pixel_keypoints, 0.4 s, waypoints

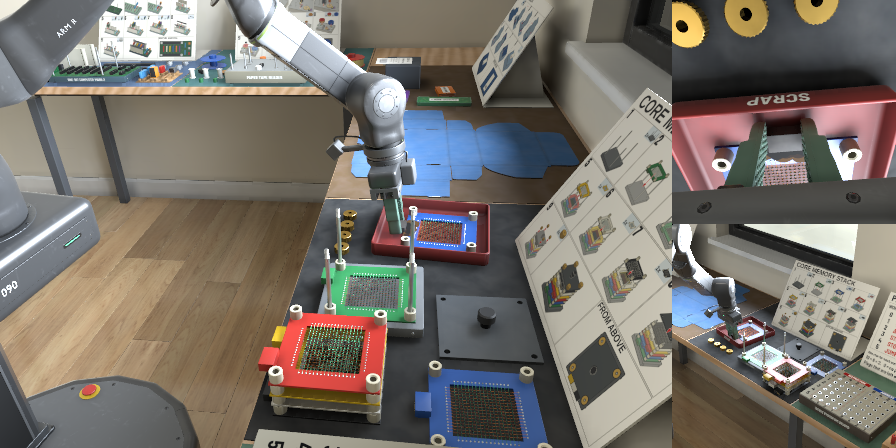R 107 -3 953, 19 87 46, 24 -50 83, 27. Base. Camera 1241, -4 -86 -50

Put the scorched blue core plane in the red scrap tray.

R549404501556509496561484506 B500500500
